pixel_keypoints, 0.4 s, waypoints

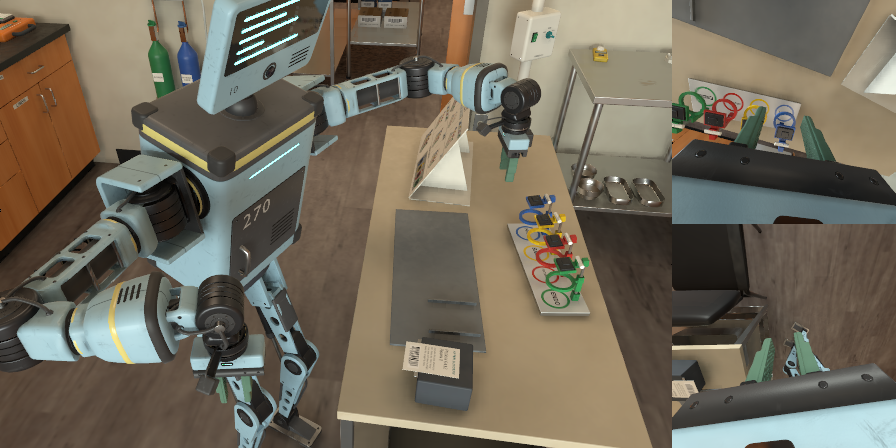R -170 288 926, 0 80 59, -100 3 -5, 29. L 444 -138 1417, 3 79 61, 1 -61 79, 50. Base. Camera 992, -1 -80 -60

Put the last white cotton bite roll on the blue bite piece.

R392680500 L671358497659409497666430497 B500500500
